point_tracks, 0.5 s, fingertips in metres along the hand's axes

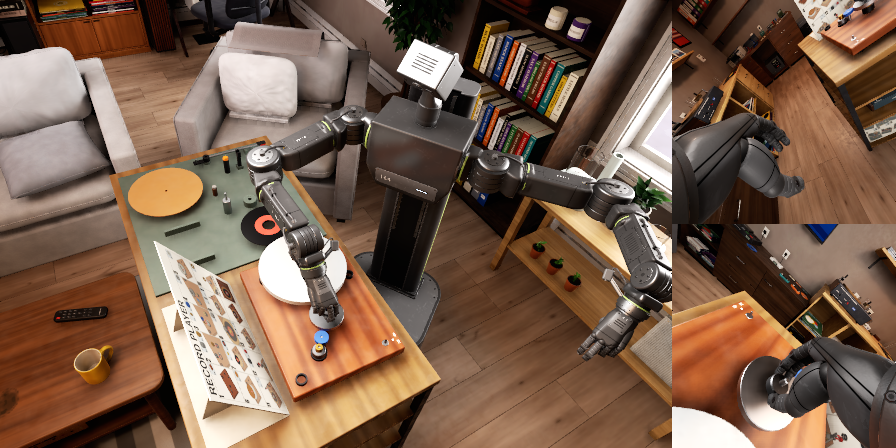R -24 221 1122, -5 69 72, 48 65 -59, 21, tips 12 21 104, 19 55 106, 5 54 105, -9 36 47, -18 35 43. L 583 281 1014, -6 69 72, 73 -46 50, 43, tips 12 -12 104, 20 -67 105, 5 -67 105, -8 -34 56, -18 -33 50. Base. Camera 1067, 6 -69 -73
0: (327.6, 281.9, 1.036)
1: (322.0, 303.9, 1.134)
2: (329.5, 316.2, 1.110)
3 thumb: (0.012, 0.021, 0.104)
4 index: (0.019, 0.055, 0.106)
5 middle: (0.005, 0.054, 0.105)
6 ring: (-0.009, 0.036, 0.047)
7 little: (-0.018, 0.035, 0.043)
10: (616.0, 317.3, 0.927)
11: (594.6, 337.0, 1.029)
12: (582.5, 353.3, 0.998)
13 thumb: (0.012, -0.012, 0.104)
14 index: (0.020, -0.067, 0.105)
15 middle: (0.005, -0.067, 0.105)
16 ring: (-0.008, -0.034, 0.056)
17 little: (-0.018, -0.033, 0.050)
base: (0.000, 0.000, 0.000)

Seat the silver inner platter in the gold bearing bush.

0: (327.8, 282.9, 1.039)
1: (321.9, 304.4, 1.138)
2: (329.8, 317.4, 1.112)
3 thumb: (0.012, 0.019, 0.104)
4 index: (0.019, 0.057, 0.106)
5 middle: (0.005, 0.056, 0.105)
7 little: (-0.018, 0.034, 0.044)
17 little: (-0.017, -0.033, 0.050)
